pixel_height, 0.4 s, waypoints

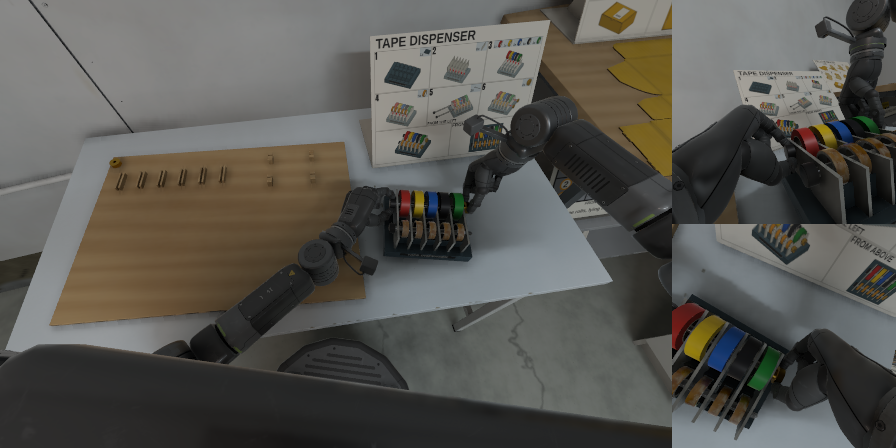R 294 556 371, -18 82 -55, 6 56 82, 11, tips 15 29 124, 15 65 125, 7 45 63, -10 43 56, -22 42 51. L 119 560 378, 71 55 45, -6 68 -73, 8, tips 16 -31 124, 16 -63 126, 6 -45 63, -10 -42 56, -22 -42 51. Base. Head 7 58. Camera 621, 0 87 50, 100 1 0

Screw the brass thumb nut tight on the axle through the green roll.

R468204065529501497504t500497500i500502500m500499500r500500500l501500501 L389201064470500501505t500503500i500498500m500500500r500500500l500500500 B500500500 E499500
